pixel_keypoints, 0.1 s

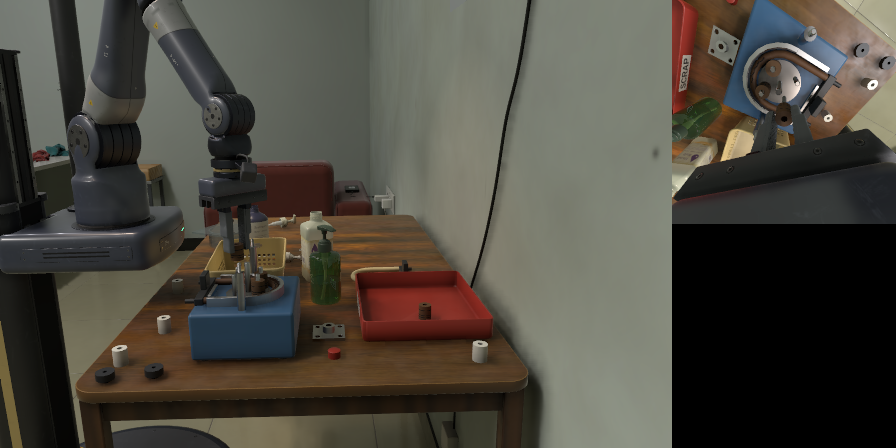R -176 35 939, 2 97 22, -69 17 -70, 23. Base. Camera 414, -2 -97 -23

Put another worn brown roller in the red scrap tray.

R412414501420513493412517509 B500500500
